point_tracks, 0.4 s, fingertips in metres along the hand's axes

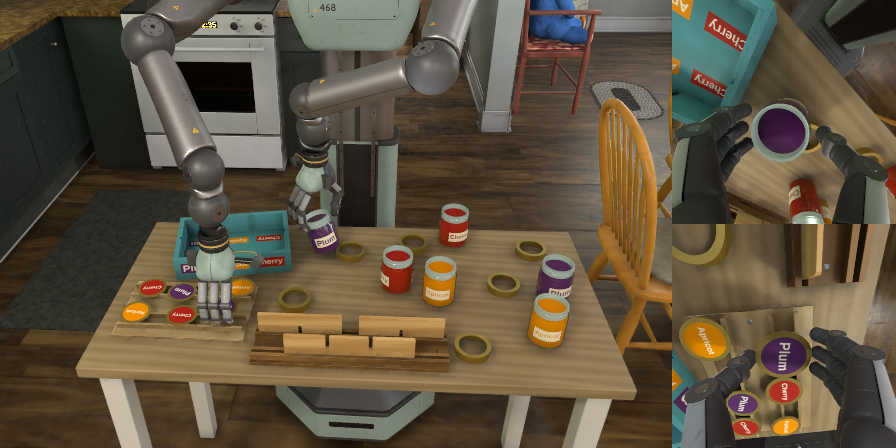R -235 168 1290, 2 86 51, -7 51 -86, 62, tips 0 -41 145, 23 37 147, 0 39 146, -23 37 147. L -43 -18 1498, 2 83 55, 84 -32 45, 78, tips 0 47 145, 23 -44 147, 0 -49 147, -23 -44 147. Base. Camera 1703, -2 -84 -55
0: (215.1, 255.9, 1.228)
1: (226.2, 292.1, 1.325)
2: (217.2, 316.7, 1.254)
3 thumb: (0.000, -0.041, 0.145)
4 index: (0.023, 0.037, 0.147)
5 middle: (0.000, 0.039, 0.146)
6 ring: (-0.023, 0.037, 0.147)
10: (315.0, 171.5, 1.431)
11: (334.1, 209.1, 1.519)
12: (299.4, 221.8, 1.476)
13 thumb: (0.000, 0.047, 0.145)
14 index: (0.023, -0.044, 0.147)
15 middle: (0.000, -0.049, 0.147)
16 ring: (-0.023, -0.044, 0.147)
base: (0.000, 0.000, 0.000)

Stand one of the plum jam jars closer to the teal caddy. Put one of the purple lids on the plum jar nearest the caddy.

0: (215.2, 255.7, 1.228)
1: (226.1, 292.2, 1.323)
2: (217.5, 316.2, 1.255)
3 thumb: (0.000, -0.040, 0.145)
4 index: (0.023, 0.038, 0.147)
5 middle: (0.000, 0.037, 0.146)
6 ring: (-0.023, 0.038, 0.147)
10: (315.0, 171.0, 1.430)
11: (333.4, 208.9, 1.518)
12: (299.9, 221.1, 1.475)
14 index: (0.023, -0.046, 0.147)
15 middle: (0.000, -0.046, 0.146)
16 ring: (-0.023, -0.046, 0.146)
